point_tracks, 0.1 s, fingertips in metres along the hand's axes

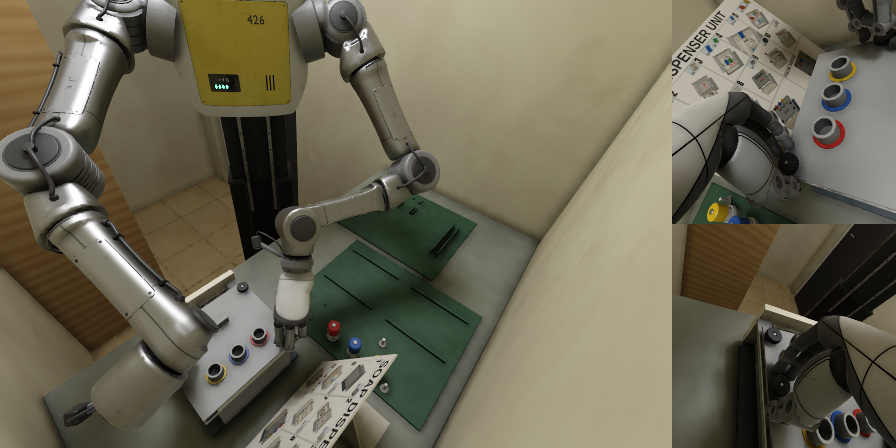R -302 279 589, -6 74 67, -31 -65 69, 33, tips 15 26 134, 26 75 135, 6 75 135, -11 43 71. L -102 227 664, -6 74 67, 0 -67 74, 33, tips 15 -26 134, 26 -75 135, 6 -75 135, -11 -43 71. Base. Camera 752, 6 -74 -67
0: (154.8, 339.5, 0.508)
1: (175.2, 384.4, 0.570)
2: (176.3, 356.9, 0.607)
3 thumb: (0.015, 0.026, 0.134)
4 index: (0.026, 0.075, 0.135)
5 middle: (0.006, 0.075, 0.135)
6 ring: (-0.011, 0.043, 0.071)
10: (284.7, 296.9, 0.584)
11: (288.6, 318.2, 0.684)
12: (285.8, 341.0, 0.645)
13 thumb: (0.015, -0.026, 0.134)
14 index: (0.026, -0.075, 0.135)
15 middle: (0.006, -0.075, 0.135)
16 ring: (-0.011, -0.043, 0.071)
base: (0.000, 0.000, 0.000)

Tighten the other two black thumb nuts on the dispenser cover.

0: (156.0, 338.9, 0.509)
1: (175.8, 383.4, 0.571)
2: (176.8, 356.9, 0.607)
3 thumb: (0.015, 0.028, 0.134)
4 index: (0.026, 0.074, 0.135)
5 middle: (0.006, 0.073, 0.135)
10: (284.5, 296.8, 0.584)
11: (288.6, 318.5, 0.684)
12: (286.0, 340.7, 0.646)
13 thumb: (0.015, -0.027, 0.134)
14 index: (0.026, -0.072, 0.135)
15 middle: (0.006, -0.074, 0.135)
16 ring: (-0.011, -0.044, 0.071)
